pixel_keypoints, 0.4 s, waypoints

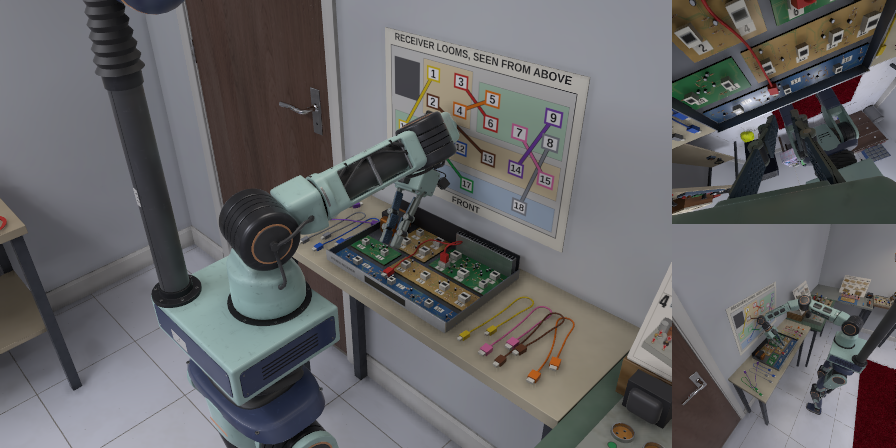R 135 31 1537, -36 93 4, 62 27 -74, 25. Base. Camera 991, -6 -84 -55

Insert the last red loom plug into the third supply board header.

R573451502548516504562526500 B500500500
